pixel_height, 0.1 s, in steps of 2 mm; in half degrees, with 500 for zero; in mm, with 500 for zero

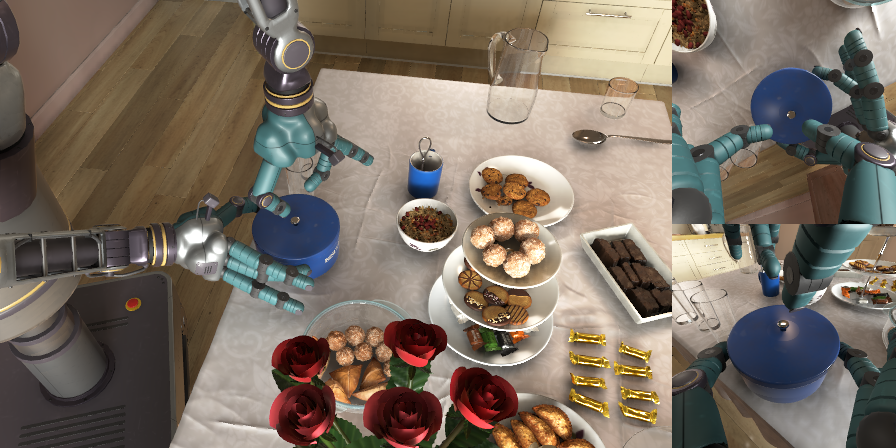R -133 895 763, 87 34 36, 38 0 -92, 175, tips 0 -104 232, 37 164 206, 0 99 235, -37 164 207. L -90 799 786, 0 100 1, -70 1 -71, 47, tips 0 45 223, 37 -164 207, 0 -30 211, -37 -164 207. Camera 1705, -2 75 66, 100 2 0

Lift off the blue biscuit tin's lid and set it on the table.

R282235405500500500465t500515504i500493506m500472503r500493506 L295205443499510500489t500490485i500500500m500502500r500500500
